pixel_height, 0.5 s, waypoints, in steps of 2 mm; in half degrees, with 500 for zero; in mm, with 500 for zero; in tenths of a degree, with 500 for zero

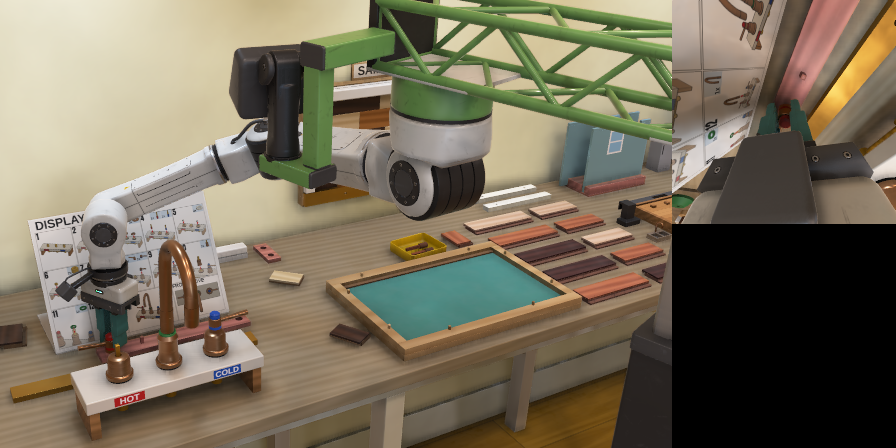R -380 844 1333, -1 100 0, 88 1 -48, 20. Base. Camera 1670, 1 41 91, 100 -3 0

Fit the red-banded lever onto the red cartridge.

R112327423500500500480
